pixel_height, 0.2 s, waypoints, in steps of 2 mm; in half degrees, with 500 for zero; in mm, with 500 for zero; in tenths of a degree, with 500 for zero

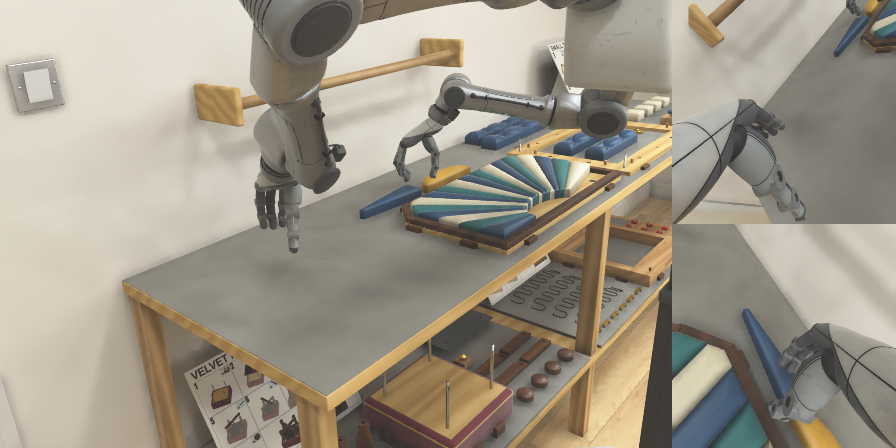R 183 507 1556, 7 100 -4, -97 8 21, 50, tips 13 18 134, 24 84 136, 7 84 135, -12 84 132. L -116 430 1031, 0 100 0, 36 0 -93, 104, tips 9 10 133, 25 -112 135, 6 -113 135, -11 -113 131. Base. Camera 1403, -2 38 93, 100 7 0

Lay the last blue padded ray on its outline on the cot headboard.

R402176447504532504500t500501500i500499500m500499500 L286232487500500500500 B500500500
